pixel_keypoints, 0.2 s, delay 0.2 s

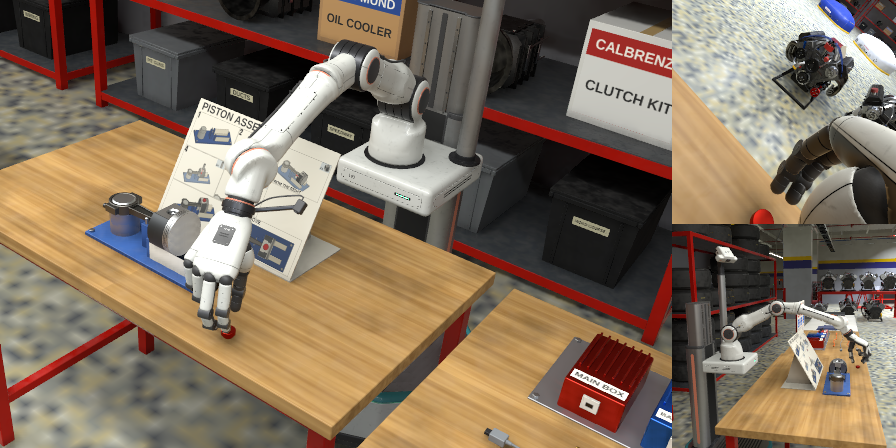R -210 173 1561, -8 86 51, -34 45 -82, 45, tips 21 33 176, 33 100 178, 9 100 178, -14 57 94, -30 55 85. Camera 1009, 9 -86 -50

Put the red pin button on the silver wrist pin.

R394567507399630504386655509t500504500i500496500m500494499r500500500l500500500
